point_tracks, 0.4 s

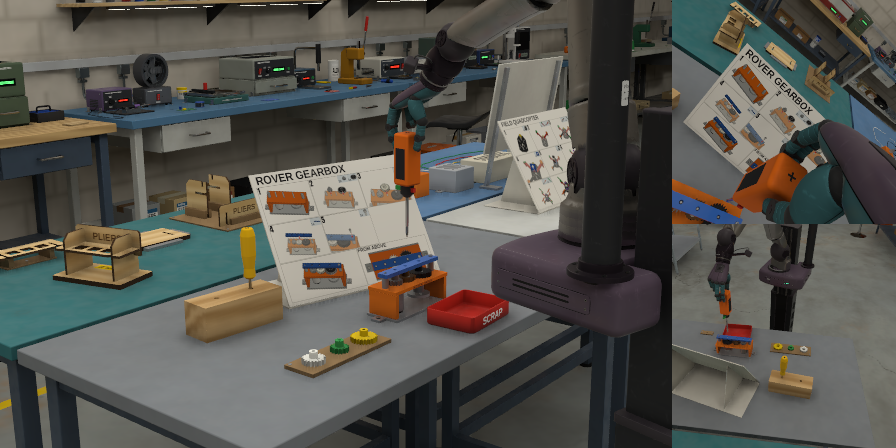R 146 -164 1915, 2 97 24, -69 -16 71, 35, tips 16 21 124, 23 71 125, 6 71 125, -10 43 56, -22 41 51. Base. Camera 1523, -2 -97 -24
0: (406.3, 83.6, 1.886)
1: (416.7, 144.0, 1.895)
2: (396.5, 141.3, 1.934)
3: (0.016, 0.021, 0.124)
4: (0.023, 0.071, 0.125)
5: (0.006, 0.071, 0.125)
6: (-0.010, 0.043, 0.056)
7: (-0.022, 0.041, 0.051)
base: (0.000, 0.000, 0.000)

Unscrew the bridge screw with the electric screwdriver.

0: (428.4, 90.5, 1.916)
1: (435.7, 149.6, 1.931)
2: (420.9, 147.6, 1.959)
3: (0.021, 0.063, 0.106)
4: (0.021, 0.049, 0.118)
5: (0.005, 0.049, 0.116)
7: (-0.021, 0.041, 0.051)
